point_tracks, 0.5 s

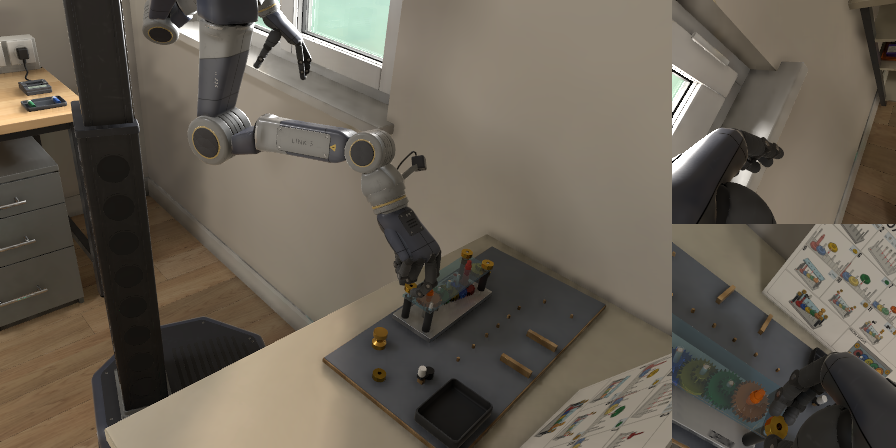R 128 101 952, -8 85 53, 69 43 -59, 14, tips 15 32 124, 24 61 125, 7 62 125, -10 43 56, -22 42 51. L -139 -389 1405, -25 83 50, -97 -18 -19, 96, tips 15 12 123, 21 -106 124, 4 -106 125, -13 -107 122, -28 -104 102. Base. Camera 671, 8 -85 -53
0: (421.5, 222.6, 0.889)
1: (402.6, 277.3, 0.962)
2: (418.1, 287.2, 0.942)
3: (0.015, 0.032, 0.124)
4: (0.024, 0.061, 0.125)
5: (0.007, 0.062, 0.125)
6: (-0.010, 0.043, 0.056)
7: (-0.022, 0.042, 0.051)
10: (289.7, 20.1, 1.345)
11: (256.7, 63.0, 1.394)
12: (302.1, 73.5, 1.416)
13: (0.015, 0.012, 0.123)
14: (0.021, -0.106, 0.124)
15: (0.004, -0.106, 0.125)
16: (-0.013, -0.107, 0.122)
17: (-0.028, -0.104, 0.102)
base: (0.000, 0.000, 0.000)

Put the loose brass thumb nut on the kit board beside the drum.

0: (402.2, 221.3, 0.845)
1: (387.2, 281.1, 0.914)
2: (396.6, 287.2, 0.902)
3: (0.016, 0.049, 0.119)
4: (0.023, 0.054, 0.123)
5: (0.006, 0.055, 0.122)
7: (-0.021, 0.042, 0.051)
10: (289.7, 20.0, 1.345)
11: (256.8, 63.0, 1.393)
12: (302.2, 73.5, 1.416)
